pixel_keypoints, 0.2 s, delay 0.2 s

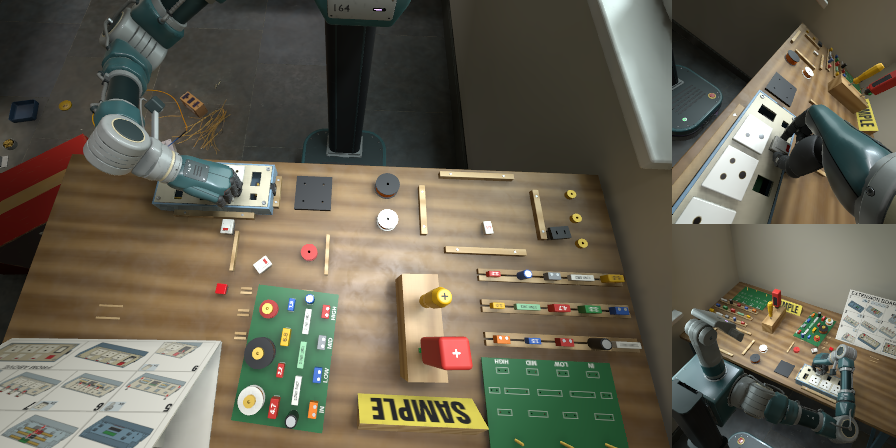R -237 -68 668, 0 32 95, 100 5 -2, 9, tips 15 31 124, 15 64 125, 7 45 63, -10 43 57, -22 42 51. Base. Camera 667, 1 -33 -95

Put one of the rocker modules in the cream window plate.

R369412505384452505400453505t500497500i500503500m500499500r500500499l501500500 B500500500
